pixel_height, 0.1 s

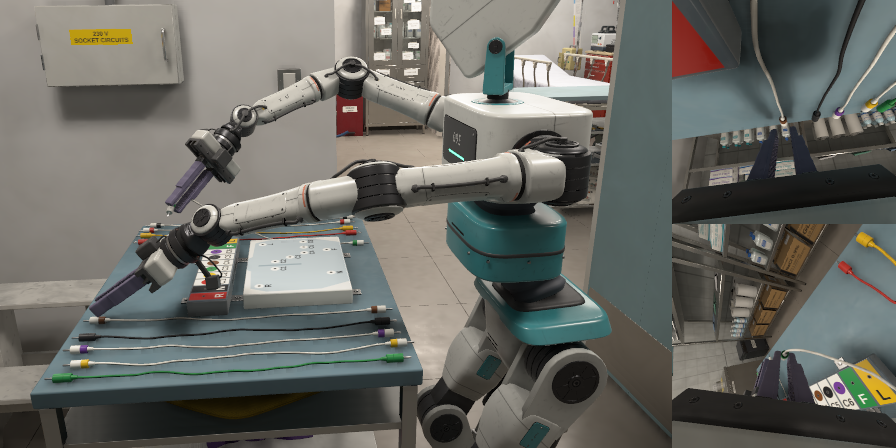R -360 379 1265, -53 61 -59, 47 79 39, 13. L -434 485 987, -83 56 -4, 5 1 -100, 22. Base. Camera 523, 0 32 95, 100 2 0

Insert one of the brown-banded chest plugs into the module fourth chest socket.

R180205144529481508487 L101304038 B500500500
